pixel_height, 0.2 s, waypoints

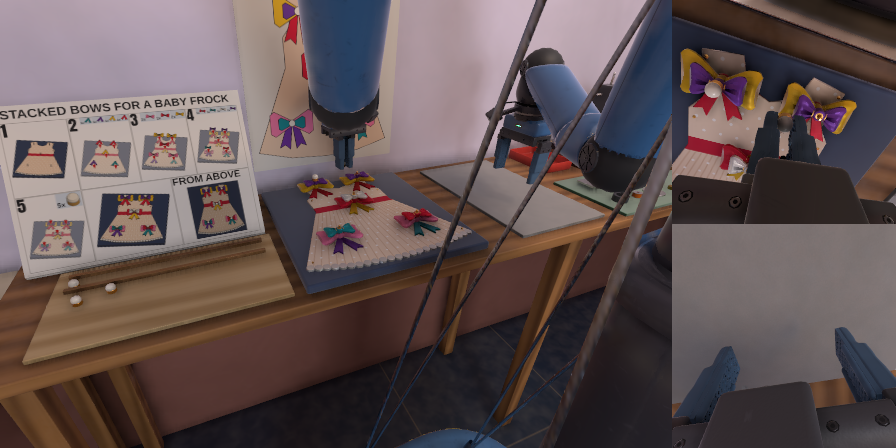R 422 320 801, 0 100 0, 36 0 -93, 94. L 18 313 842, 1 100 0, 88 -1 48, 13. Base. Camera 389, 0 50 87, 100 1 0

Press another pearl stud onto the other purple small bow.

R515169069500500500500 L345162074500500500487 B500500500
